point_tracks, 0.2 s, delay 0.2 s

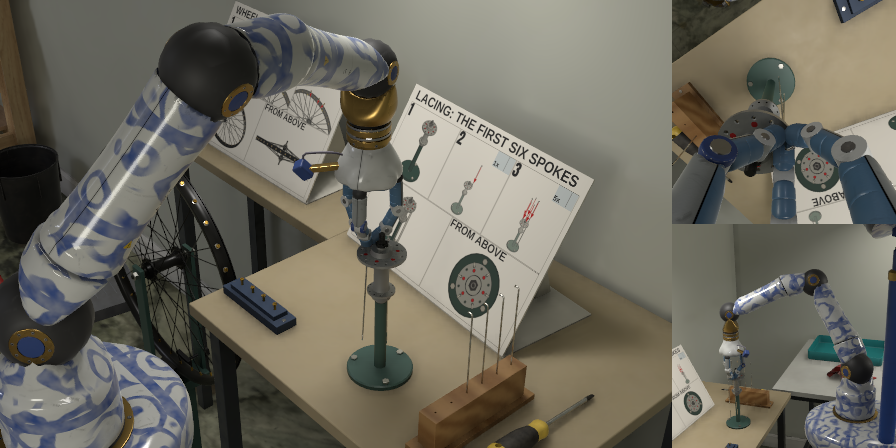R 46 15 1359, 1 84 54, 34 -51 79, 0, tips 0 -7 146, 8 5 147, -7 4 147. Base. Camera 1778, -1 -85 -53
0: (367.8, 158.4, 1.295)
1: (365.2, 237.4, 1.351)
2: (369.7, 229.9, 1.367)
3: (0.000, -0.007, 0.146)
4: (0.008, 0.005, 0.147)
5: (-0.007, 0.004, 0.147)
base: (0.000, 0.000, 0.000)

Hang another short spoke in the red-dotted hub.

0: (367.8, 158.3, 1.295)
1: (364.8, 238.0, 1.349)
2: (370.1, 229.2, 1.368)
3: (0.000, -0.009, 0.147)
4: (0.009, 0.006, 0.146)
5: (-0.009, 0.005, 0.147)
